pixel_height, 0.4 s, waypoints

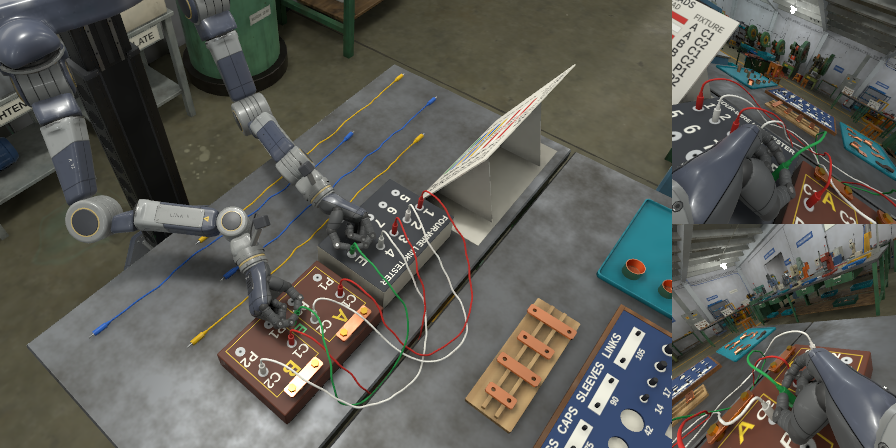R -78 975 538, 82 47 -32, -33 -6 -94, 1, tips 18 35 106, 19 57 107, 6 45 63, -10 43 55, -22 42 50. L 33 951 678, 7 46 -88, -100 3 -6, 1, tips 18 -35 106, 19 -57 107, 6 -45 62, -10 -44 55, -22 -42 50. Base. Camera 1058, 0 78 62, 100 1 0

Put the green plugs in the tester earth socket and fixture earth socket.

R298317079500500500499t501508497i501492495m500500500r500500500l500500500 L353252105500500500499t500493497i502508495m500500500r500500500l500500500 B500500500
